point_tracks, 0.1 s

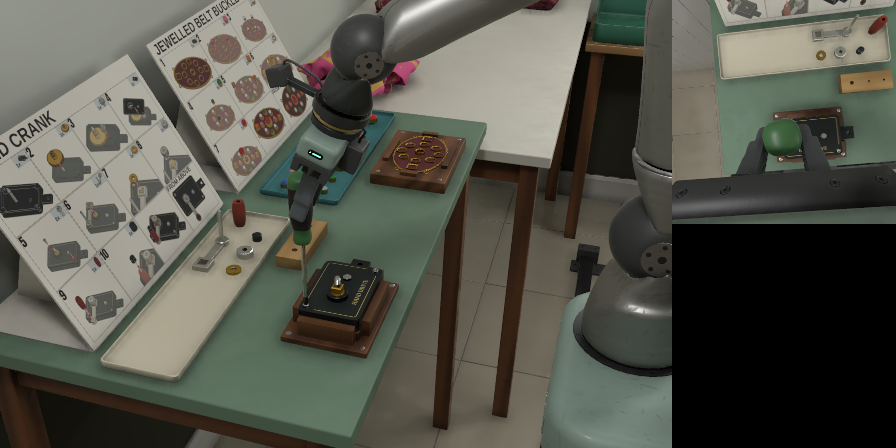R -39 -27 1051, -32 74 59, 33 -50 80, 33. Camera 729, -1 -86 -52
0: (334.4, 124.3, 0.980)
1: (296.7, 211.5, 1.030)
2: (311.6, 191.8, 1.072)

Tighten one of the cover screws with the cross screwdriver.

0: (333.1, 128.0, 0.976)
1: (296.6, 210.7, 1.035)
2: (312.9, 195.5, 1.067)
